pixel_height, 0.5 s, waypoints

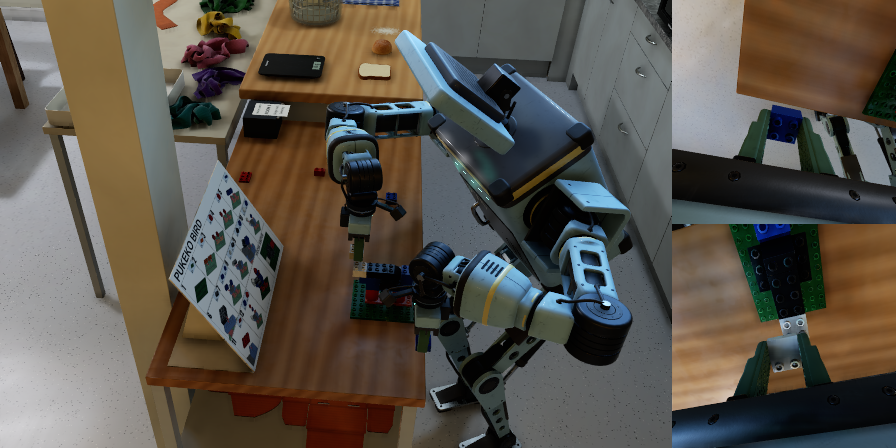R 68 1018 1183, -1 100 0, -10 0 -100, 31. L 196 1065 954, 0 100 0, 9 0 100, 30. Base. Camera 1164, 1 62 78, 100 -1 0

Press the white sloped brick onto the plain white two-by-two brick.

R359256136500500500470 L421339099500500500470 B500500500
